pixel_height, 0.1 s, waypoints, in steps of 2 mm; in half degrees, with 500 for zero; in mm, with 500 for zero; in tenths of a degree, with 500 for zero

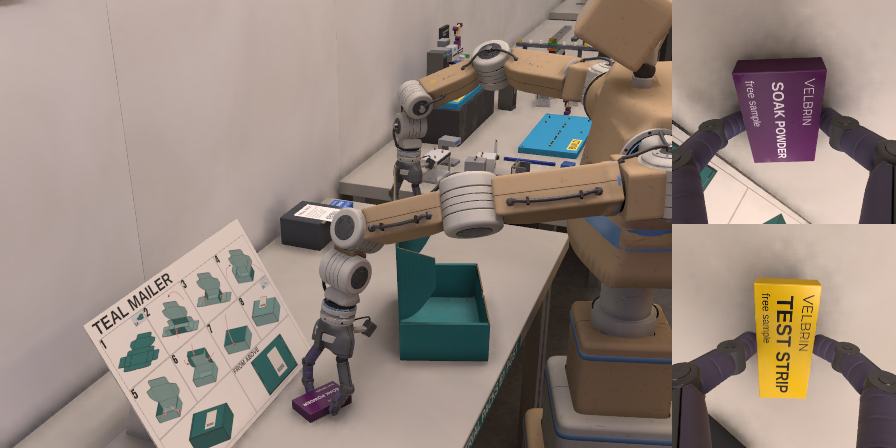R 153 818 1909, -5 100 -4, 58 0 -81, 36, tips 0 -26 146, 0 27 146. L -48 845 1176, -19 97 -15, 61 0 -79, 49, tips 0 32 146, 0 -34 146. Base. Camera 1662, -1 40 92, 100 3 0

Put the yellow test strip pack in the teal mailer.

R412212434500500499485t500511497i500485496 L322397409500501500486t500489498i500516497 B500500500
